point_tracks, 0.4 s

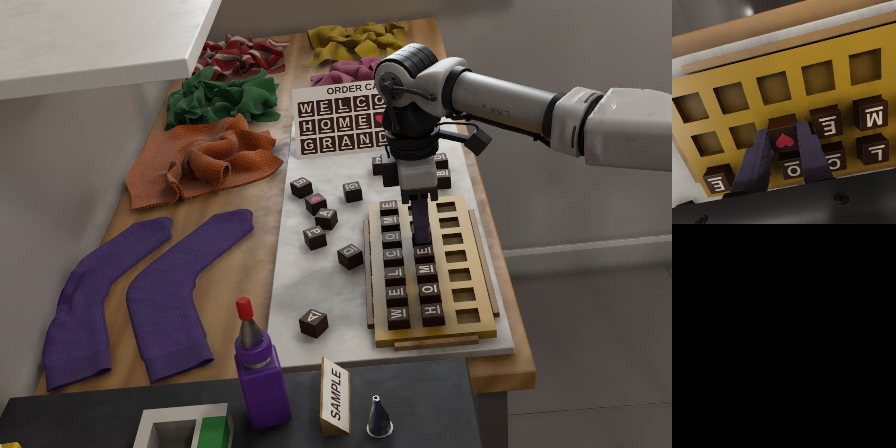R 117 5 1126, 13 84 53, -1 54 -84, 25. Camera 671, -12 -83 -54
0: (413.3, 149.2, 1.062)
1: (419.0, 217.5, 1.145)
2: (421.5, 235.4, 1.107)

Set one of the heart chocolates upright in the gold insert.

0: (413.9, 156.0, 1.067)
1: (419.3, 222.4, 1.152)
2: (422.1, 242.8, 1.109)
